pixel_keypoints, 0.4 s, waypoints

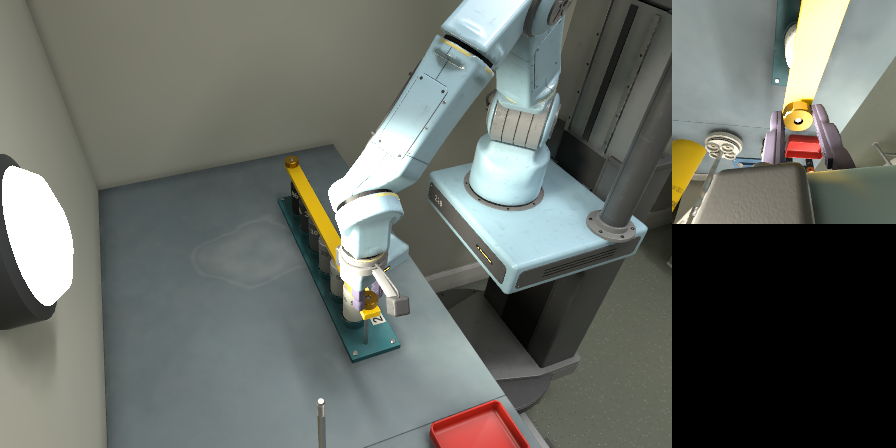R 39 119 787, 1 75 66, 75 -43 49, 28. Camera 736, 0 -76 -65

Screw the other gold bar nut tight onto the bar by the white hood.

R526519518512600534536607494
